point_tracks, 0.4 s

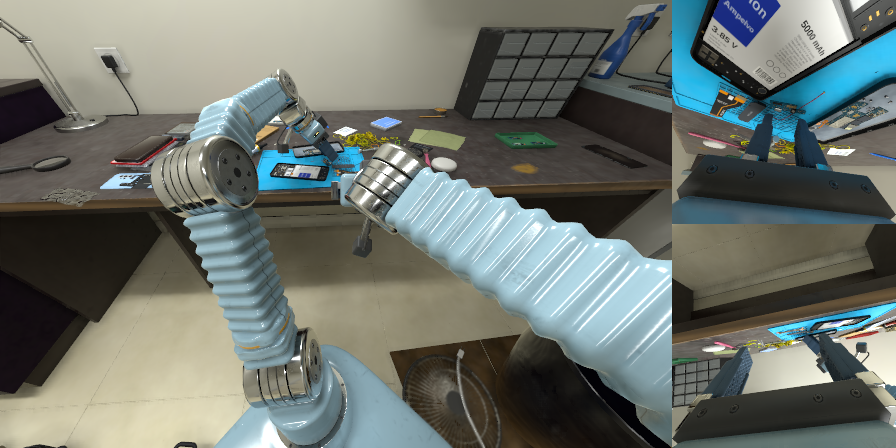R 55 -68 457, 0 -15 99, -100 0 0, 94. L -20 -216 683, 51 38 78, -51 -59 62, 32. Camera 346, 0 -72 -69
0: (371.6, 189.4, 0.338)
1: (389.7, 189.4, 0.457)
2: (333.8, 189.4, 0.457)
10: (304.3, 123.8, 0.590)
11: (324.2, 148.9, 0.700)
12: (332.7, 155.7, 0.667)

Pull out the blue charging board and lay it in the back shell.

0: (371.4, 189.3, 0.339)
1: (389.7, 189.6, 0.458)
2: (333.9, 189.6, 0.457)
10: (304.6, 128.1, 0.597)
11: (324.3, 152.3, 0.706)
12: (332.7, 159.1, 0.674)
